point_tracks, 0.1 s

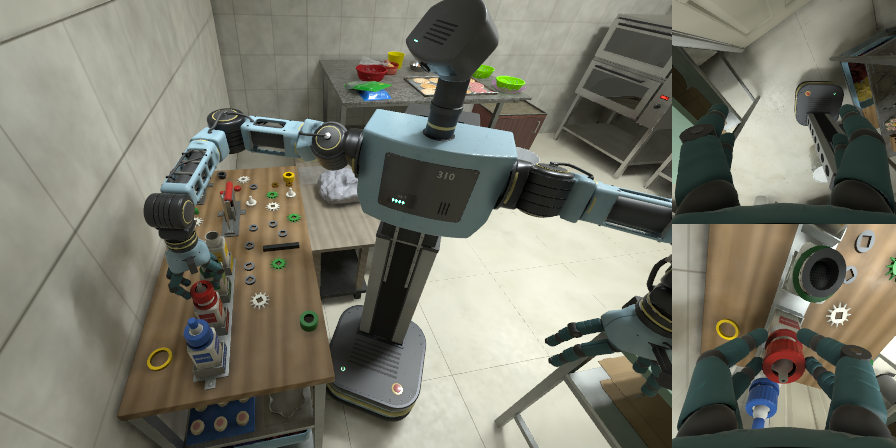R -323 140 726, -5 75 66, 84 -33 43, 29, tips 19 -24 130, 19 21 129, -19 30 131, -19 -31 131. L 434 230 506, -4 75 67, -94 -25 22, 112, tips 19 66 131, 19 -66 131, -19 -66 131, -19 66 131. Base. Camera 1628, 5 -75 -66
0: (184.3, 247.0, 0.646)
1: (187.6, 286.4, 0.716)
2: (208.8, 278.0, 0.736)
3: (0.019, -0.024, 0.130)
4: (0.019, 0.021, 0.129)
5: (-0.019, 0.030, 0.131)
6: (-0.019, -0.031, 0.131)
10: (651.4, 324.3, 0.426)
11: (554.3, 349.0, 0.520)
12: (644.6, 376.9, 0.492)
13: (0.019, 0.066, 0.131)
14: (0.019, -0.066, 0.131)
15: (-0.019, -0.066, 0.131)
16: (-0.019, 0.066, 0.131)
base: (0.000, 0.000, 0.000)

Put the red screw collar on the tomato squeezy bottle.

0: (183.8, 247.1, 0.647)
1: (184.1, 288.1, 0.713)
2: (212.2, 276.7, 0.740)
3: (0.019, -0.032, 0.131)
4: (0.019, 0.032, 0.131)
5: (-0.019, 0.032, 0.131)
6: (-0.019, -0.032, 0.131)
10: (651.5, 324.4, 0.426)
11: (554.4, 349.0, 0.520)
12: (644.7, 376.9, 0.492)
base: (0.000, 0.000, 0.001)
